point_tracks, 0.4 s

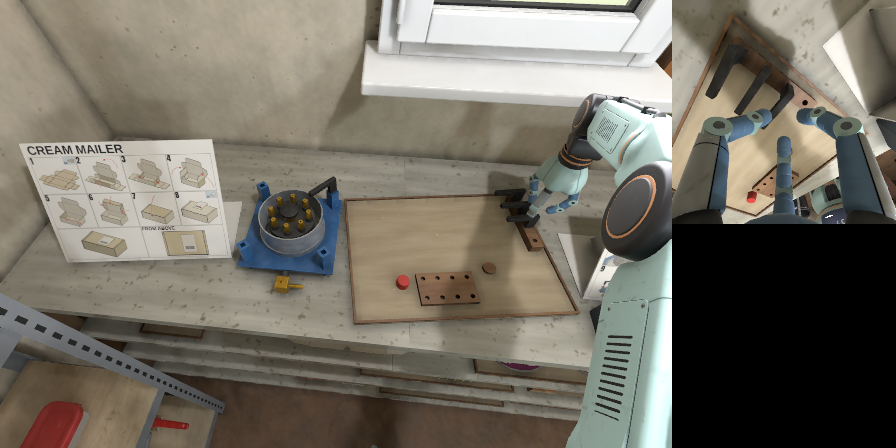R 493 -43 775, 5 59 81, 19 79 -59, 34, tips 0 -25 147, 22 13 147, -22 13 146. Base. Camera 1545, 0 -59 -81
0: (564.4, 169.7, 0.679)
1: (532.0, 197.2, 0.791)
2: (544.5, 214.1, 0.760)
3: (0.000, -0.025, 0.147)
4: (0.022, 0.013, 0.147)
5: (-0.022, 0.013, 0.146)
base: (0.000, 0.000, 0.000)

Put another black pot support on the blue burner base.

0: (564.2, 177.3, 0.697)
1: (534.7, 203.0, 0.810)
2: (543.8, 220.1, 0.778)
3: (0.000, -0.024, 0.147)
